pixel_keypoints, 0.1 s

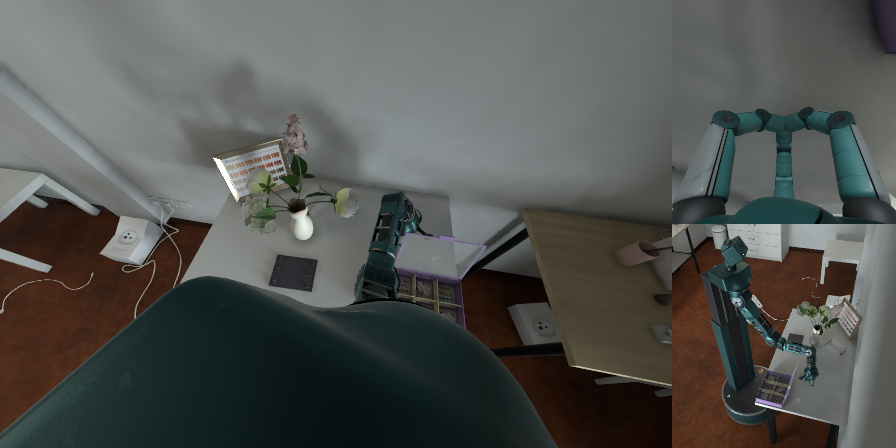R 245 50 877, 0 54 84, -98 18 -11, 0, tips 0 -6 137, 6 3 137, -6 3 137. Base. Head 38 58. Camera 809, 0 -53 -85

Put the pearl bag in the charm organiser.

R566483473564510473555513468t500518485i478487477m523487477 B500500500
